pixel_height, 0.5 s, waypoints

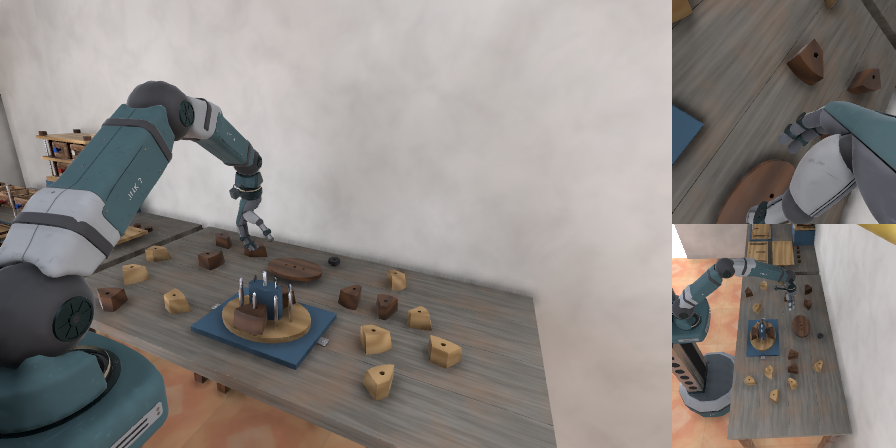R -205 396 935, 53 82 -19, -66 55 51, 74, tips 15 2 124, 24 91 125, 6 91 125. Base. Camera 514, 1 34 94, 100 -3 0

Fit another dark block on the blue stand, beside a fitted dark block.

R257237093532557514501t500500500i500500501m500501500 B500500500
